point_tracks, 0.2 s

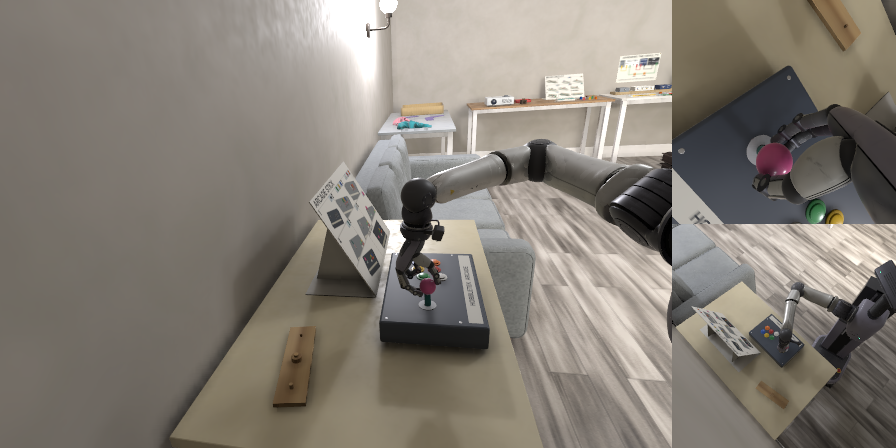R 195 132 821, 61 75 25, -78 54 31, 31, tips 13 16 105, 20 60 106, 5 60 105, -8 34 55. Base. Camera 553, -9 -92 -37
0: (393.4, 243.5, 0.792)
1: (435.9, 278.8, 0.813)
2: (415.5, 290.4, 0.829)
3: (0.013, 0.016, 0.105)
4: (0.020, 0.060, 0.106)
5: (0.005, 0.060, 0.105)
6: (-0.008, 0.034, 0.055)
base: (0.000, 0.000, 0.000)

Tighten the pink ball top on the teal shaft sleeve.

0: (393.8, 246.0, 0.781)
1: (434.2, 278.8, 0.817)
2: (416.2, 291.0, 0.825)
3: (0.012, 0.016, 0.105)
4: (0.020, 0.054, 0.106)
5: (0.005, 0.057, 0.105)
6: (-0.008, 0.034, 0.054)
